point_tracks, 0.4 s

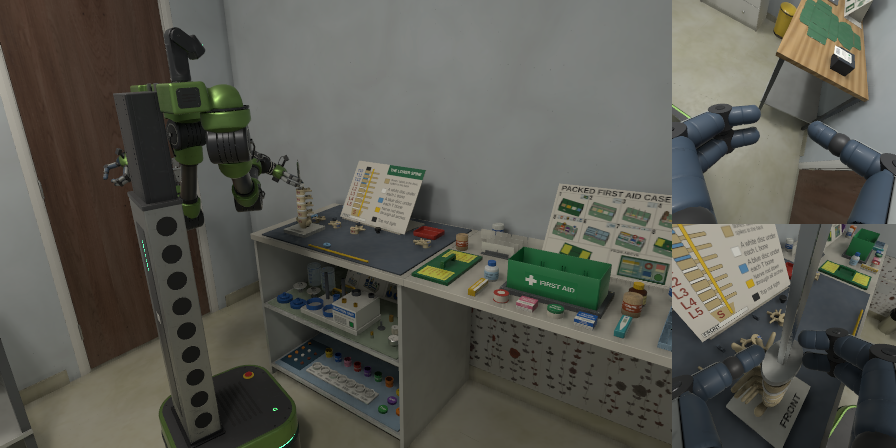R -154 -182 2037, 89 46 -6, -13 13 -98, 31, tips 0 -26 130, 12 20 130, -12 23 131. L -949 -177 1884, -50 78 -38, -86 -36 37, 42, tips 0 30 130, 12 -28 130, -12 -29 131. Base. Camera 1507, -6 -95 -32
0: (277.4, 170.8, 2.044)
1: (302.0, 182.4, 2.062)
2: (299.6, 183.0, 2.013)
3: (0.000, -0.026, 0.130)
4: (0.012, 0.020, 0.130)
5: (-0.012, 0.023, 0.131)
10: (127.2, 159.8, 1.929)
11: (103.0, 178.3, 1.895)
12: (112.9, 183.2, 1.872)
13: (0.000, 0.030, 0.130)
14: (0.012, -0.028, 0.130)
15: (-0.012, -0.029, 0.131)
base: (0.000, 0.000, 0.000)

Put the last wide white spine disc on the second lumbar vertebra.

0: (277.7, 174.1, 2.048)
1: (301.8, 185.8, 2.059)
2: (300.2, 186.2, 2.024)
3: (0.000, -0.023, 0.130)
4: (0.012, 0.021, 0.130)
5: (-0.012, 0.019, 0.129)
10: (127.1, 159.8, 1.929)
11: (102.9, 178.3, 1.895)
12: (112.9, 183.2, 1.872)
14: (0.012, -0.029, 0.130)
